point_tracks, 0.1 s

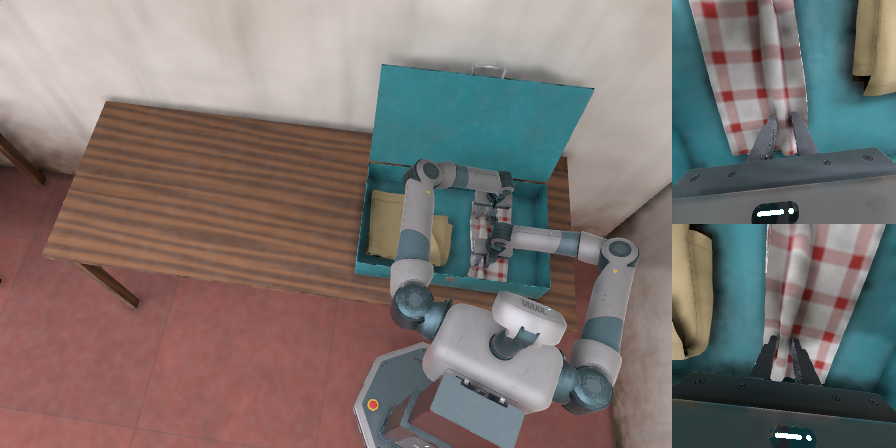R 544 146 1903, -1 43 90, 99 14 -6, 28. L 572 -31 1987, -1 42 91, -99 -13 5, 28. Base. Camera 2601, 1 -42 -91
0: (489.6, 250.0, 1.794)
1: (474.0, 261.2, 1.904)
2: (487.0, 263.1, 1.902)
10: (490.2, 200.9, 1.878)
11: (475.3, 214.2, 1.988)
12: (487.6, 215.8, 1.986)
base: (0.000, 0.000, 0.000)

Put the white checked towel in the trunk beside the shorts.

0: (488.3, 250.2, 1.796)
1: (472.1, 261.0, 1.907)
2: (486.4, 263.1, 1.904)
10: (489.0, 200.9, 1.879)
11: (473.4, 214.1, 1.989)
12: (487.3, 216.0, 1.986)
